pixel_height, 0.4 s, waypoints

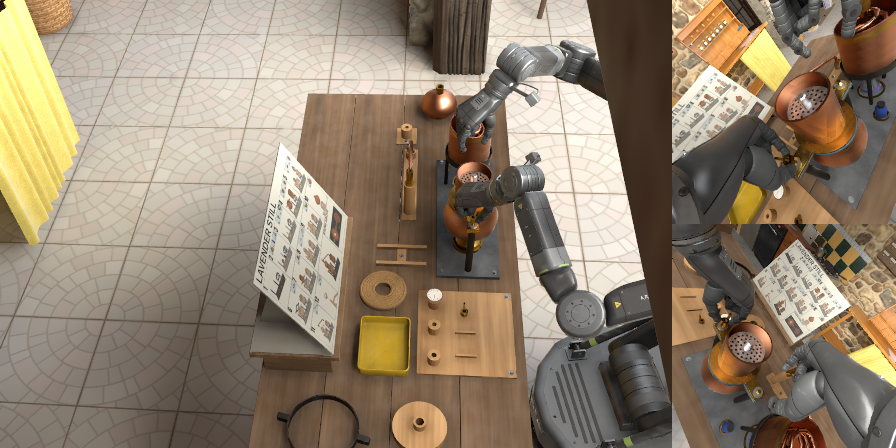R 263 1351 1430, 0 100 0, -91 0 -42, 27, tips 15 18 125, 15 76 125, 7 43 75, -10 40 66, -21 39 60. L 245 1421 1258, -3 100 2, 82 3 -57, 6, tips 15 -31 124, 16 -58 125, 7 -46 63, -10 -43 56, -22 -42 51. Base. Camera 1636, -4 75 66, 100 5 0

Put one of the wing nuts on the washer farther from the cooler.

R473143285500500500499t500499500i500500500m500500500r500499500l500500500 L471218206500500500494t501485495i502514495m500501501r499501501l500500501 B500500500
